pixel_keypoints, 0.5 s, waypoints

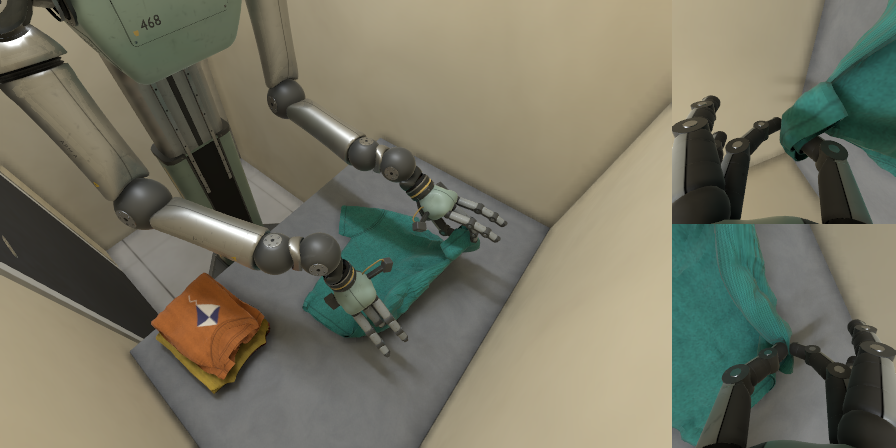R 90 198 705, 51 62 59, 32 50 -80, 0, tips 0 -4 145, 23 78 145, 0 13 146, -23 84 143. L 302 30 733, 72 68 14, -42 25 87, 0, tips 0 8 146, 23 -78 145, 0 -9 149, -23 -78 145. Base. Camera 785, -2 -57 -82

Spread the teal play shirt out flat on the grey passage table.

R520620491546662477552669475t500513493i500500500m500482491r500504497 L595464500t500482491i500500500m500529484r500500500 B500500500
